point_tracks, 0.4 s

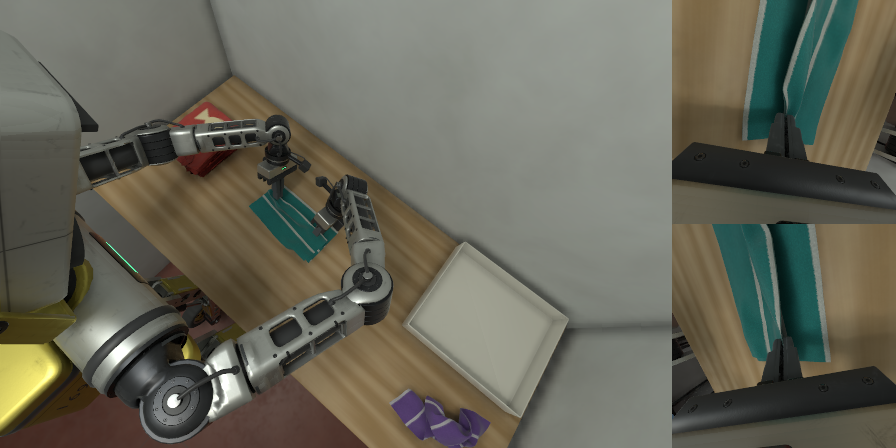R -52 20 882, -43 49 75, 58 -49 65, 2. L -176 -91 914, -13 71 69, -59 50 -63, 2. Base. Camera 1653, 8 -34 -94
0: (335.2, 208.1, 0.791)
1: (314.9, 231.9, 0.874)
2: (319.7, 228.0, 0.889)
10: (276.9, 159.0, 0.831)
11: (274.2, 194.6, 0.907)
12: (279.4, 191.4, 0.921)
base: (0.000, 0.000, 0.000)

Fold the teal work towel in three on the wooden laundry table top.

0: (337.2, 206.8, 0.800)
1: (316.2, 231.2, 0.880)
2: (321.1, 227.3, 0.896)
10: (279.7, 158.2, 0.840)
11: (275.7, 194.2, 0.912)
12: (281.2, 190.9, 0.928)
